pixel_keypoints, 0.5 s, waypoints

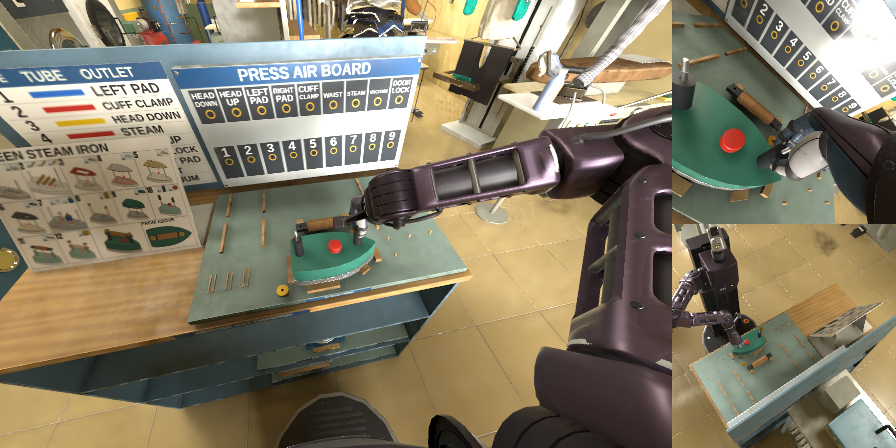R 52 12 509, 0 68 73, -18 -72 67, 14, tips 12 26 104, 21 52 105, 5 52 105, -9 36 47, -18 35 43. Base. Head -6 47. Camera 520, 0 -68 -73

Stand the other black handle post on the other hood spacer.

R525449515523516522520505504t501507498i499495499m500497499r501499501l501499500 B500501500
